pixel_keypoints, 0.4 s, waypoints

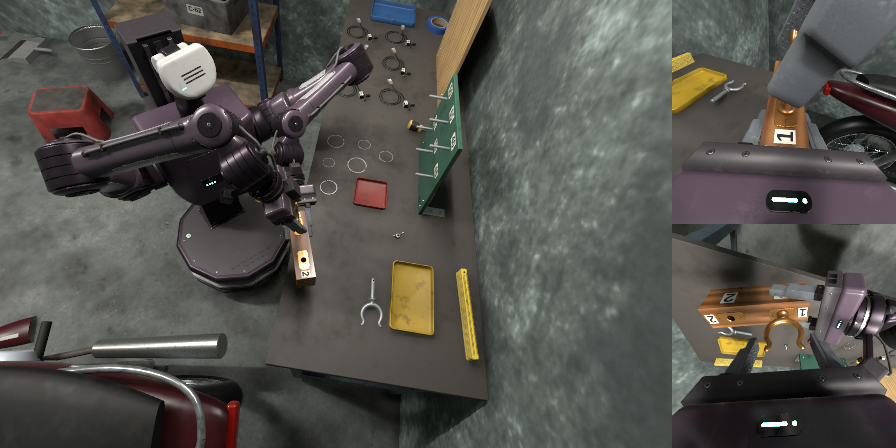R -87 -24 738, 35 37 86, -21 -87 46, 74. L -95 25 815, 14 98 -11, -98 12 -17, 45. Camera 836, 9 -49 -87

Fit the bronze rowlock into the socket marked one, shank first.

R419442379456525380447445412 L461451515459521515480515515
